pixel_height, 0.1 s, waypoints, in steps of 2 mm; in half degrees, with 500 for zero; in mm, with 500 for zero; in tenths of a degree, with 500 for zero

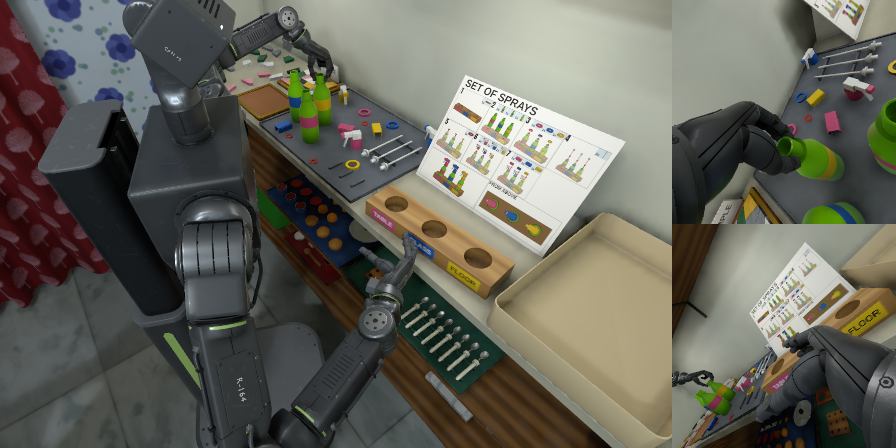R 80 632 561, -35 0 94, 94 0 35, 81, tips 13 -10 103, 18 89 104, 3 90 105, -11 90 102, -24 88 86. L -72 574 1246, 0 100 0, -100 0 -3, 22, tips 12 -19 105, 20 -53 106, 5 -54 106, -9 -34 55, -18 -33 50. Base. Camera 1569, -3 71 70, 100 4 0

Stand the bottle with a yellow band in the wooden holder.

R384243468t500500500i500500500 L320072505500500500484t501486497i499504498m500503498r500500498l501499498 B500500500
